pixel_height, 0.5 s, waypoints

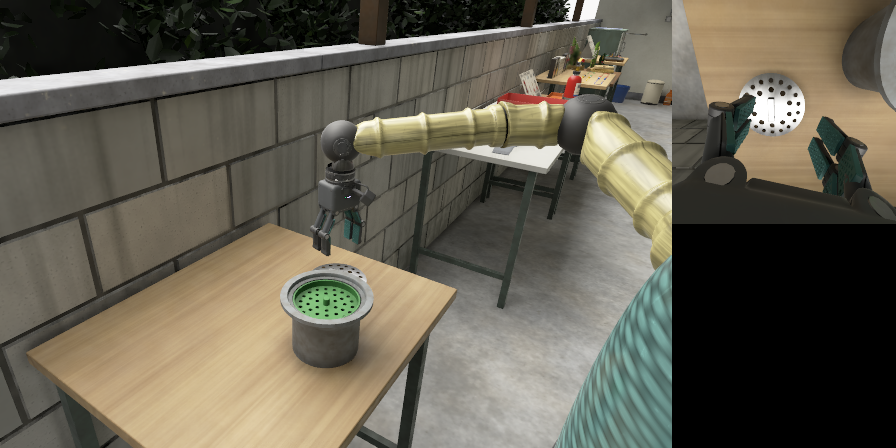R 21 495 910, 0 100 -1, -76 0 -65, 80. Camera 622, 2 44 90, 100 -4 0

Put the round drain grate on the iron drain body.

R337255069501468500500
